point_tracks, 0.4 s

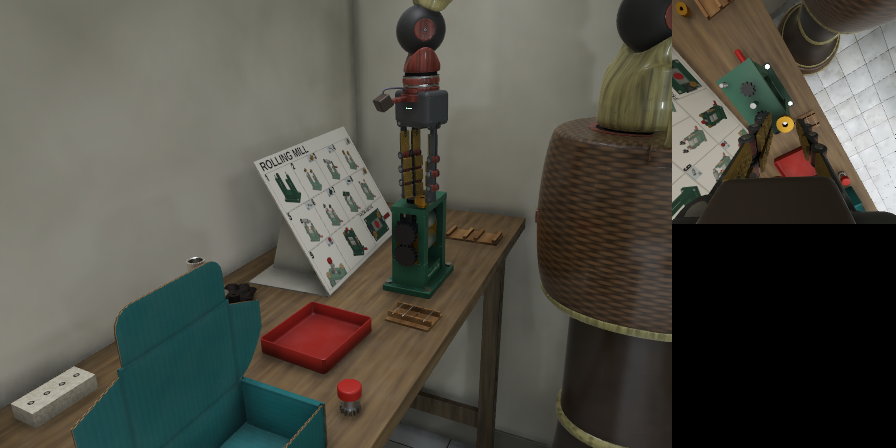R 158 -65 1000, 6 94 33, 51 25 -82, 39. Camera 490, -5 -94 -33
0: (420.1, 122.8, 0.961)
1: (410.4, 184.8, 1.024)
2: (430.8, 191.1, 0.976)

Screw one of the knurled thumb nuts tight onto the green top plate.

0: (419.9, 123.0, 0.961)
1: (404.1, 188.6, 1.003)
2: (436.1, 187.5, 0.998)
